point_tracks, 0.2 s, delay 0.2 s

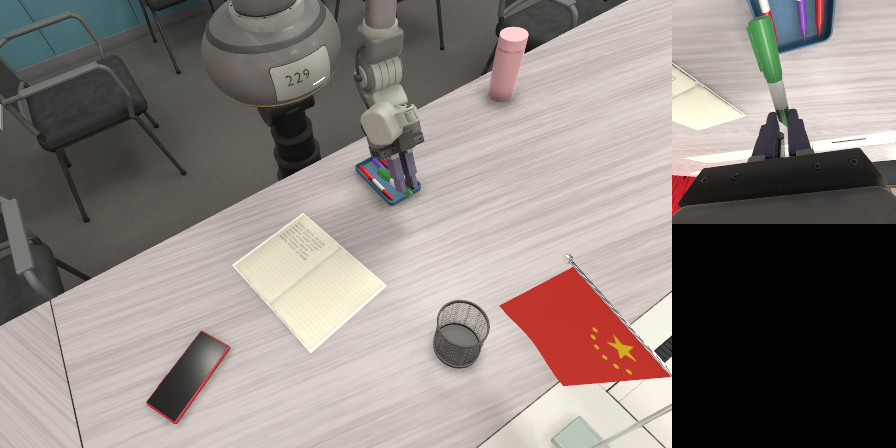R 140 -81 868, 29 87 40, 88 -40 24, 16. Camera 762, -11 -60 -79
0: (390.8, 124.8, 0.820)
1: (397.4, 185.8, 0.864)
2: (412.4, 179.1, 0.872)

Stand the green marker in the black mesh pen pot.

0: (402.7, 128.5, 0.744)
1: (414.2, 198.1, 0.752)
2: (431.4, 192.1, 0.759)
